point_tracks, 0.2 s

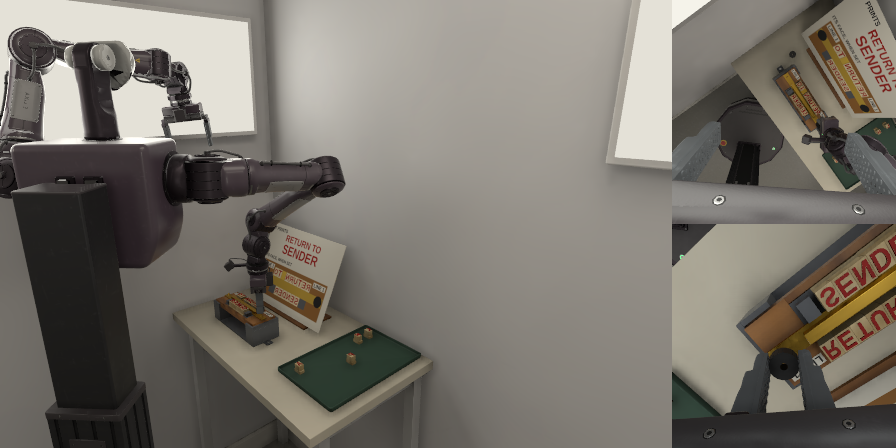R -240 264 1362, 1 96 28, -15 -27 95, 24. L -454 -250 1347, 11 91 39, 99 -11 0, 110. Base. Camera 738, -1 -96 -28
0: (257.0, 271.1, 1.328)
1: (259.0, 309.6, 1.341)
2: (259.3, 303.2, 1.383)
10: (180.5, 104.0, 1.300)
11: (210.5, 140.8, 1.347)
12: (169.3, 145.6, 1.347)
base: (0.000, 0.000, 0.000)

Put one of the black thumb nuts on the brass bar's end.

0: (257.9, 272.4, 1.328)
1: (260.5, 310.3, 1.344)
2: (260.0, 305.0, 1.378)
10: (180.4, 104.1, 1.301)
11: (210.4, 140.8, 1.348)
12: (169.2, 145.6, 1.347)
